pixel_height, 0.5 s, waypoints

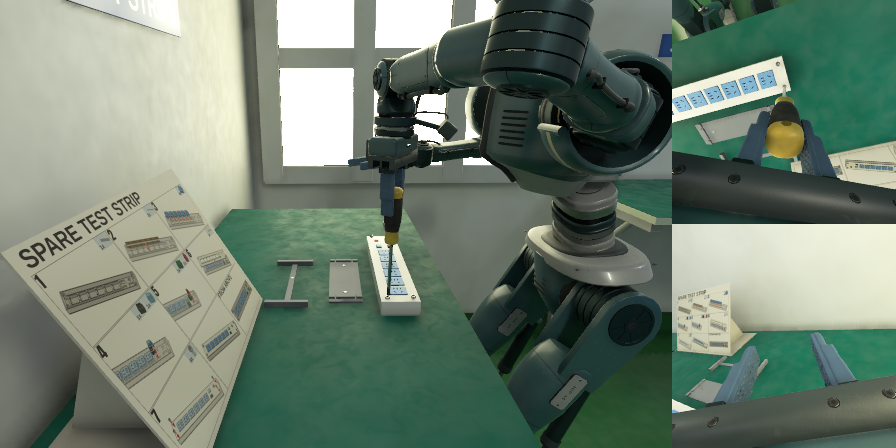R 60 197 1181, -90 6 -44, -44 2 90, 58. L 96 196 734, -1 100 0, -48 0 -88, 32. Base. Camera 402, 0 30 96, 100 0 0

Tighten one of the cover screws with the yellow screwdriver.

R357163205 L390204207500378500468 B500500500
